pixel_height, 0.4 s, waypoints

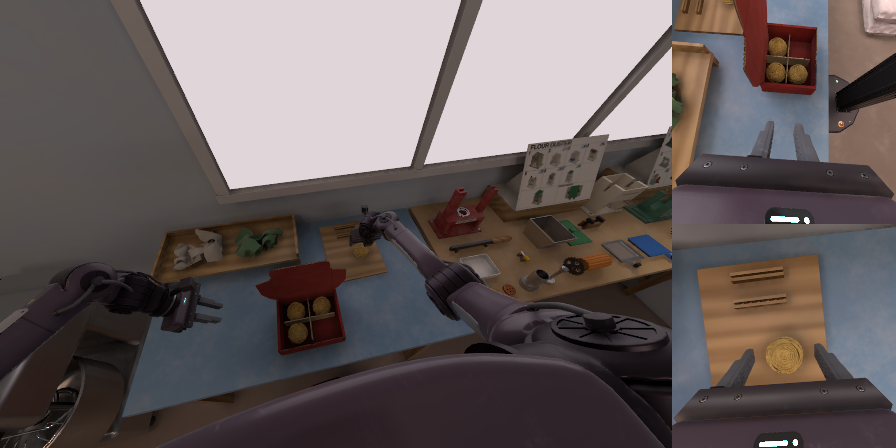R 111 781 551, -6 95 30, 98 -1 20, 85. L -332 638 208, 49 87 10, 19 0 -98, 28. Base. Head -16 50. Camera 862, 0 77 64, 100 0 0

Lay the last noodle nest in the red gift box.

R361246052500500501500 L215312224 B500500500
